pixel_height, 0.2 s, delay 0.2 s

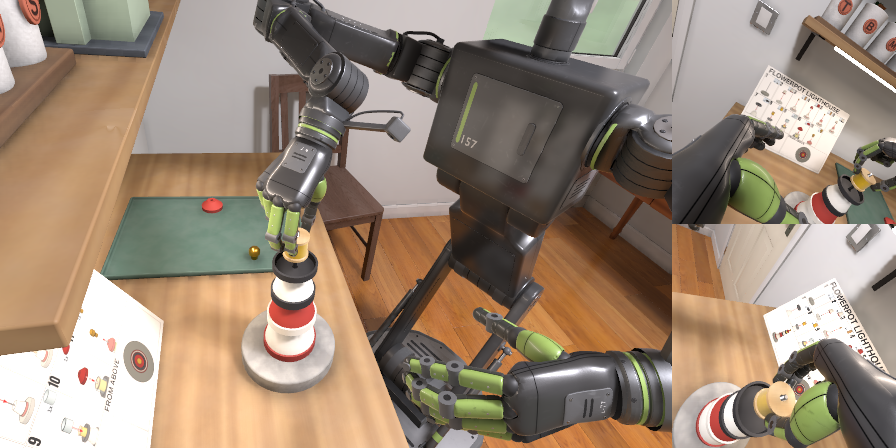R -16 354 435, -2 100 0, -47 0 -88, 30, tips 15 22 125, 24 67 125, 7 66 125, -10 43 56, -22 42 51. L 160 319 247, -59 37 71, 77 0 64, 96, tips 15 12 123, 21 -106 124, 4 -106 125, -13 -107 122, -28 -104 102. Base. Camera 625, 7 59 80, 99 -12 0

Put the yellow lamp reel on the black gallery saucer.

R294252244500500500485t501514497i499493498m500494498r500500500l501499501 L451341307500500500500 B500500500
